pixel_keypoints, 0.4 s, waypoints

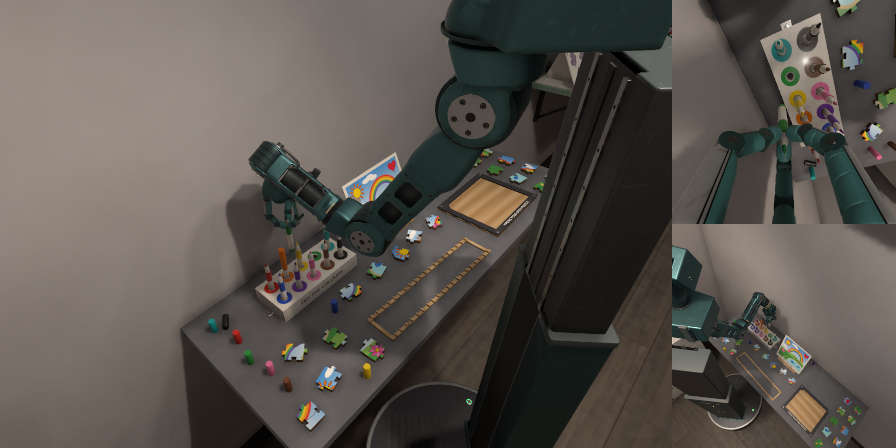R -126 -5 1092, 5 76 65, -8 65 -75, 6, tips 0 -11 151, 10 5 152, -10 6 152. Base. Camera 873, -7 -77 -64

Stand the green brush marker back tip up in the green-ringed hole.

R467441528472495519472501524t500512493i488488491m512488491 B500500500
